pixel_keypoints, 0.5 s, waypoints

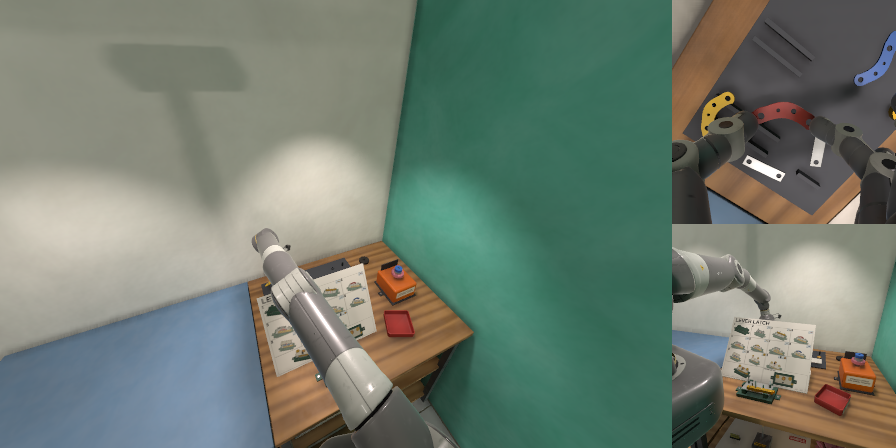R -249 265 1078, 10 71 69, 86 28 -42, 47, tips 0 -36 176, 30 101 174, 0 34 178, -30 102 174. Base. Camera 909, 0 -83 -56

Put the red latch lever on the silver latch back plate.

R442547439444568440453574448t500509498i500495503m500486496r500506496 B500500500
